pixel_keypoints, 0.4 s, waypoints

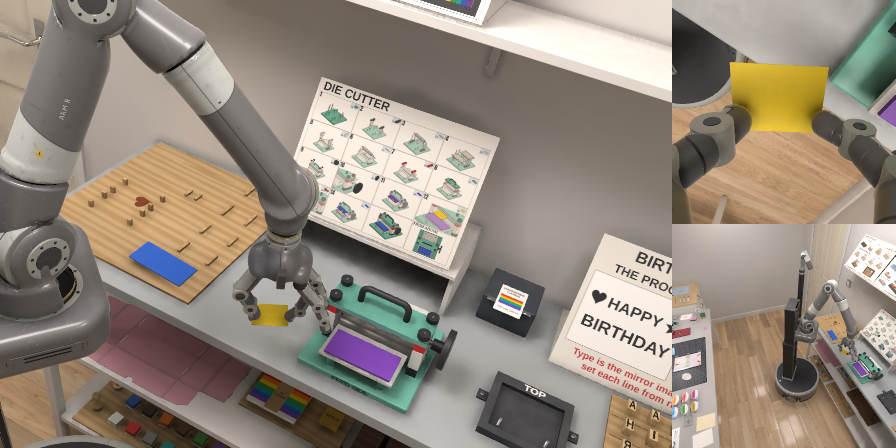R -117 164 1202, -15 78 61, 99 7 16, 44, tips 0 -36 176, 30 98 175, 0 31 178, -30 97 175. Camera 1011, 15 -78 -60

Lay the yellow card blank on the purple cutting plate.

R522594495500657502525669487t500506499i500500500m500492498r500500500
